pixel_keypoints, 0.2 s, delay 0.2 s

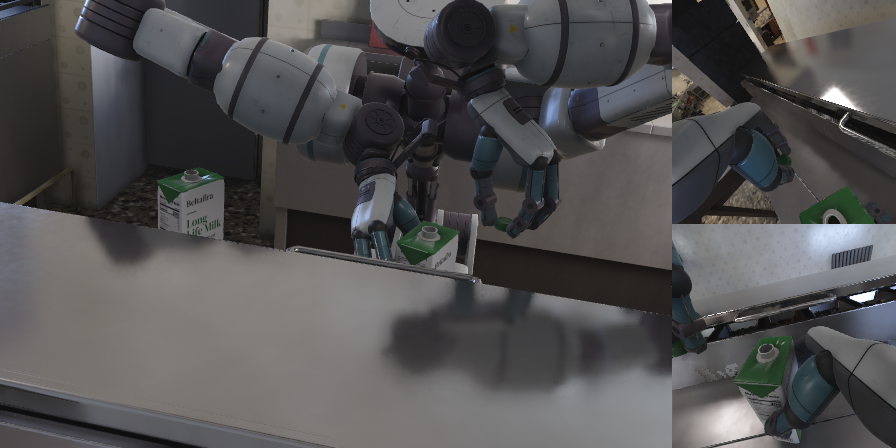R 113 83 1203, 48 87 -3, -57 29 -77, 91, tips 20 -2 153, 29 110 156, 5 109 155. L 227 -8 1127, -9 91 41, -83 -30 48, 18, tips 21 -38 153, 30 -77 155, 6 -77 154. Camera 689, 8 -90 -42

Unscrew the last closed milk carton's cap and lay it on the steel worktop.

R527451500590537508542584491t502484497i500517499m500519500 L713435514689550513702561515t501489497i500507498m500502499
